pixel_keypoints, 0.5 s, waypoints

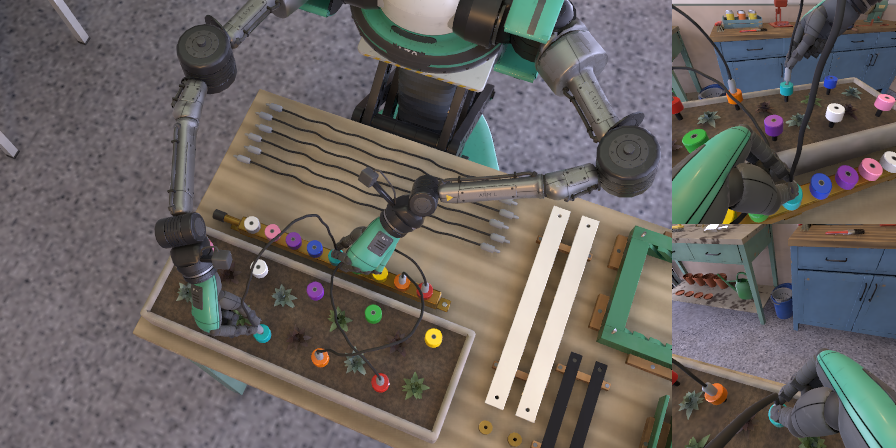R -148 175 1289, 67 34 66, -36 93 -10, 0, tips 16 40 125, 17 55 127, 7 45 64, -10 43 57, -22 41 52. L 5 51 1401, -49 9 87, 39 -87 31, 0, tips 16 -39 125, 17 -54 126, 6 -44 69, -10 -42 61, -22 -40 55. Base. Camera 1413, -7 -36 -93

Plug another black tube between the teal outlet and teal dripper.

R361622500418638501412659500t500492499i499507499m499498509r500499507l501498507 L535534501505530502500549500t498508500i498492499m500500505r500500503l500500503 B500500500
